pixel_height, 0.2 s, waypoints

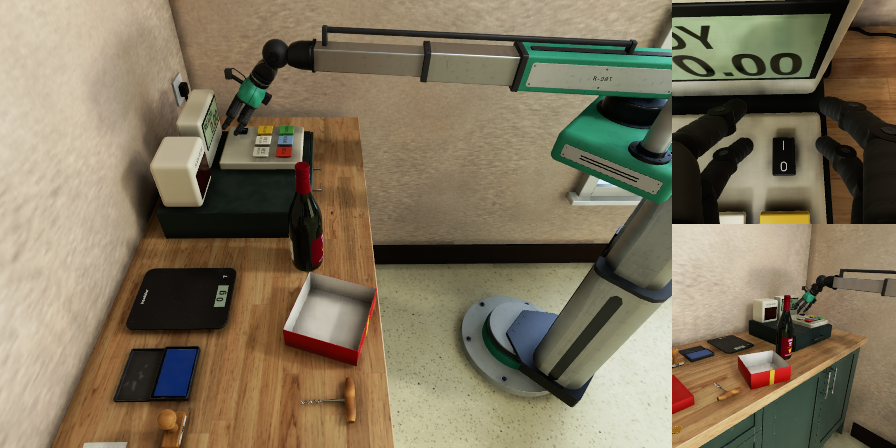R -297 650 1094, -58 81 -1, -2 0 100, 57, tips 18 -37 151, 18 36 151, -18 35 150, -18 -35 151. Camera 811, 1 70 71, 100 -1 0

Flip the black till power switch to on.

R237112187499500518551t500474496i500526495m500528496r500471496
